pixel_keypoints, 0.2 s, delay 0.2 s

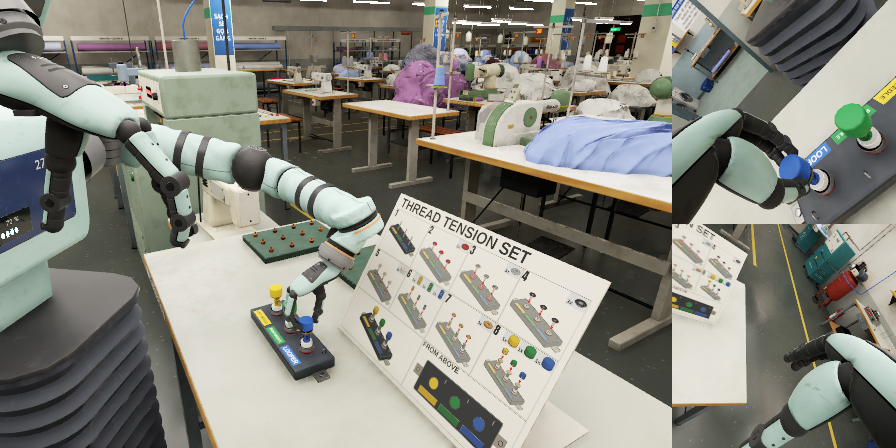R -153 -1 312, 1 93 37, 99 5 -14, 81, tips 13 -10 103, 18 89 104, 3 90 105. L -53 172 798, -1 93 36, 85 -18 50, 22, tips 13 -22 104, 21 -56 106, 5 -56 106. Base. Camera 1336, -1 -93 -37

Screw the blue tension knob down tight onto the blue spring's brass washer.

R243217504217489503349499503 L467550504473631516465652488t500502500i500498500m500497500 B500500500
